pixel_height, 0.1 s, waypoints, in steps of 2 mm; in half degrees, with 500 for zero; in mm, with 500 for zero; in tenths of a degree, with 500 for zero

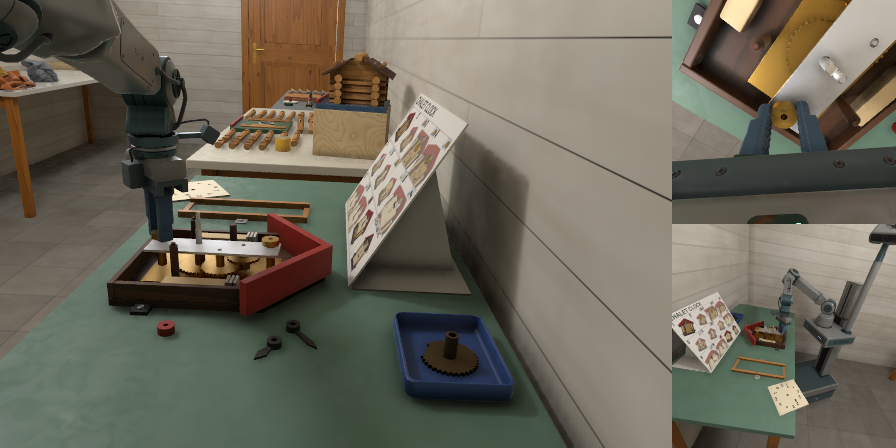R -259 292 731, 0 100 1, 67 1 -74, 24. Base. Camera 1186, 2 35 94, 100 -5 0

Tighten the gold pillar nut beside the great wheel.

R159229447500559500476 B500500499
